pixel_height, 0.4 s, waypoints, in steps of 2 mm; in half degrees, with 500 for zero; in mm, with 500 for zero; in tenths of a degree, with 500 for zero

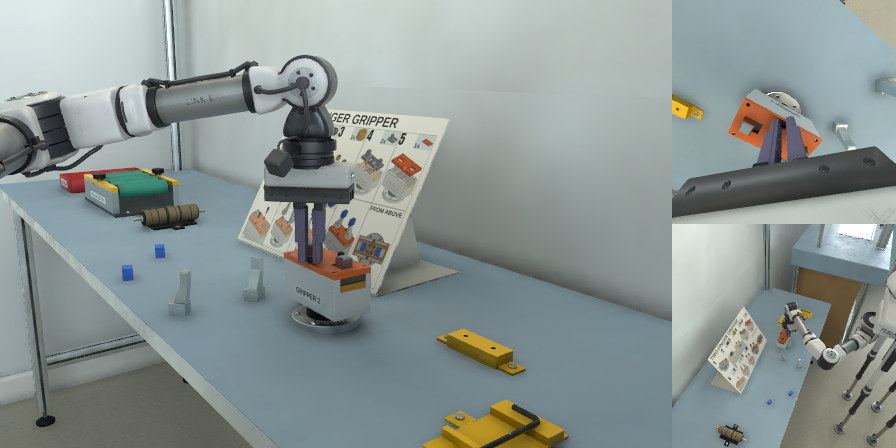R -34 240 815, 0 100 0, -98 0 18, 8. Base. Camera 1141, 0 24 97, 100 0 0

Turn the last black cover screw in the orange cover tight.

R309252451500606500492 B500500500
